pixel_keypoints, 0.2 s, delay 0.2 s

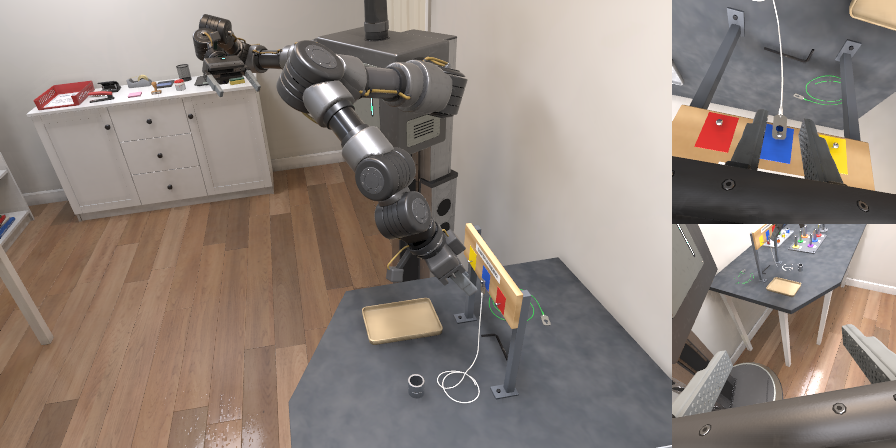R -280 -389 1355, 56 75 -36, -77 29 -57, 110. L 248 110 903, 65 60 47, -14 -52 84, 32. Camera 1606, -9 -84 -54

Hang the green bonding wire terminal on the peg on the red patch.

R383259500422294500382302500 L587527495617569496626594496
